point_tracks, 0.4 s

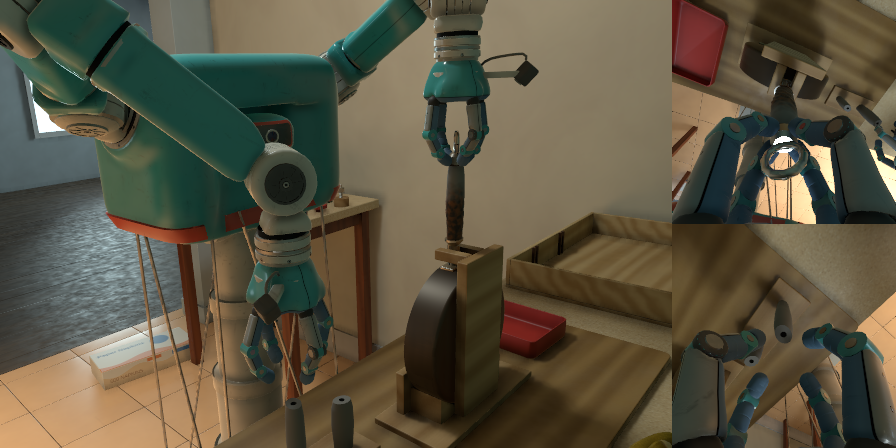R -51 158 627, 3 96 27, -63 -19 75, 45, tips 0 -29 123, 29 0 123, 0 29 123, -29 0 123. L 164 -92 753, 5 96 26, 39 22 -89, 15, tips 0 14 122, 14 0 122, 0 -14 122, -14 0 122. Base. Camera 500, -4 -96 -26
0: (283.4, 262.5, 0.594)
1: (306.7, 373.4, 0.602)
2: (274.1, 351.5, 0.652)
3: (0.000, -0.029, 0.123)
4: (0.029, 0.000, 0.123)
5: (0.000, 0.029, 0.123)
6: (-0.029, 0.000, 0.123)
10: (455.9, 64.4, 0.722)
11: (462.5, 157.2, 0.737)
12: (447.6, 154.3, 0.769)
13: (0.000, 0.014, 0.122)
14: (0.014, 0.000, 0.122)
15: (0.000, -0.014, 0.122)
16: (-0.014, 0.000, 0.122)
base: (0.000, 0.000, 0.000)

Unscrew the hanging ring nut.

0: (283.7, 262.4, 0.594)
1: (307.1, 373.4, 0.602)
2: (274.3, 351.4, 0.652)
4: (0.030, 0.000, 0.123)
5: (0.000, 0.030, 0.123)
6: (-0.030, 0.000, 0.123)
10: (456.2, 64.0, 0.721)
11: (462.8, 155.3, 0.750)
12: (447.5, 155.4, 0.756)
13: (0.000, -0.001, 0.113)
14: (-0.007, 0.000, 0.109)
15: (0.000, 0.007, 0.108)
16: (0.008, 0.000, 0.108)
